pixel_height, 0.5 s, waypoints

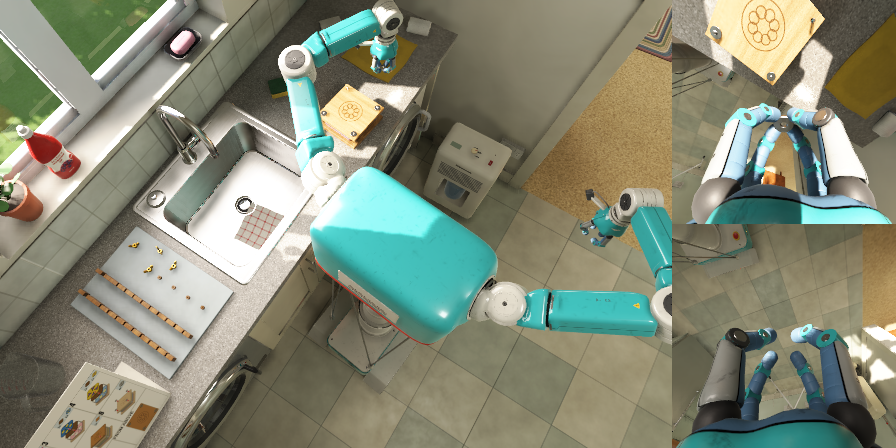R 688 1208 425, 0 100 0, 99 0 -15, 26, tips 0 -20 123, 20 0 123, 0 20 123, -20 0 123. L 118 1187 989, 0 100 1, -71 0 70, 15, tips 0 14 123, 14 0 123, 0 -14 123, -14 0 123. Base. Camera 1438, -2 93 35, 100 3 0

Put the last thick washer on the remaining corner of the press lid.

R593232231500500500501t500500500i500500500m500500500r500500500 L381066252500500500485t500488494i483501490m501518490r514501492 B498498519
